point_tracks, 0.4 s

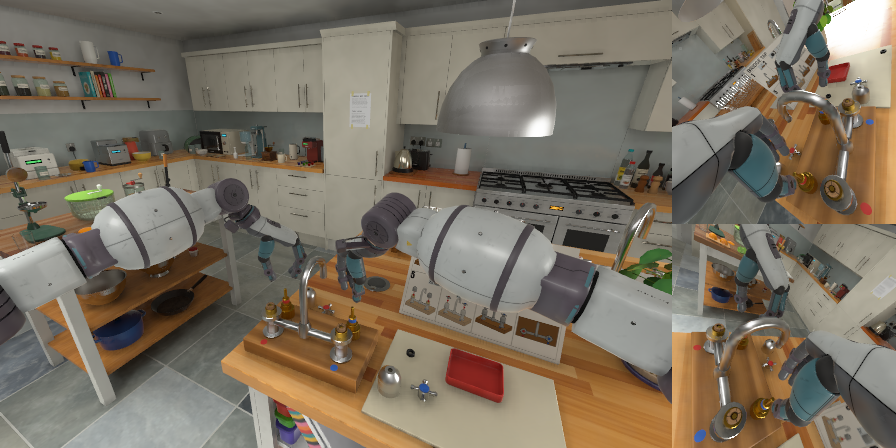R 39 160 737, 0 93 38, -36 -35 86, 35, tips 21 31 153, 30 85 155, 6 85 155. L -144 132 810, 0 93 38, -93 14 -33, 35, tips 21 -30 153, 30 -86 155, 6 -85 154. Base. Head 23 22. Camera 619, 0 -93 -38
0: (352.0, 244.0, 0.692)
1: (355.4, 293.6, 0.713)
2: (346.6, 281.7, 0.760)
3: (0.021, 0.031, 0.153)
4: (0.030, 0.085, 0.155)
5: (0.006, 0.085, 0.155)
10: (278.9, 231.3, 0.764)
11: (272.0, 273.6, 0.801)
12: (292.1, 269.6, 0.819)
13: (0.021, -0.030, 0.153)
14: (0.030, -0.086, 0.155)
15: (0.006, -0.085, 0.154)
base: (0.000, 0.000, 0.000)
head: (0.402, 0.386)

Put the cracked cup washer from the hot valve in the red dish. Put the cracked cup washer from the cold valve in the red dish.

0: (352.0, 244.0, 0.692)
1: (355.5, 293.7, 0.713)
2: (346.6, 281.8, 0.761)
3: (0.021, 0.030, 0.153)
5: (0.006, 0.086, 0.155)
10: (278.9, 231.3, 0.764)
11: (263.0, 275.3, 0.793)
12: (300.5, 268.0, 0.827)
13: (0.021, 0.013, 0.152)
14: (0.022, -0.129, 0.153)
15: (0.009, -0.055, 0.096)
head: (0.400, 0.386)
